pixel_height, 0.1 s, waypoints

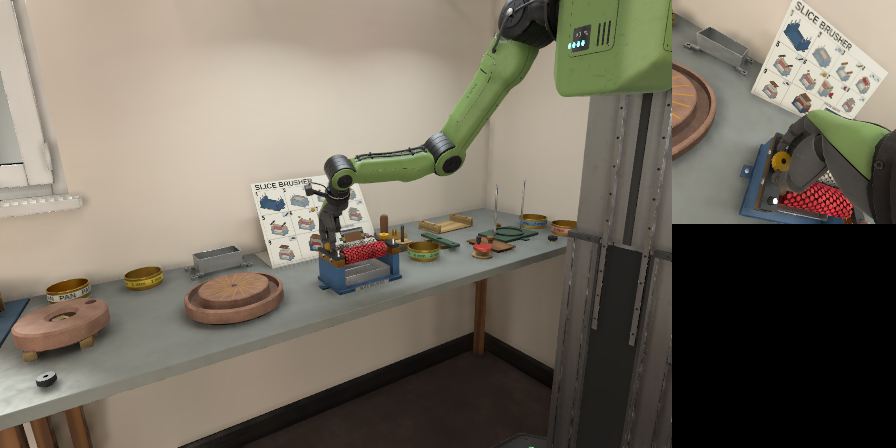R -33 312 1006, 2 99 -11, -26 11 96, 28, tips 14 26 124, 24 70 125, 5 69 125, -10 43 55. Base. Camera 438, -1 25 97, 100 5 0

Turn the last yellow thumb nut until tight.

R330243126520400511501t500500500i500499500m500500500r500499501 B500500500
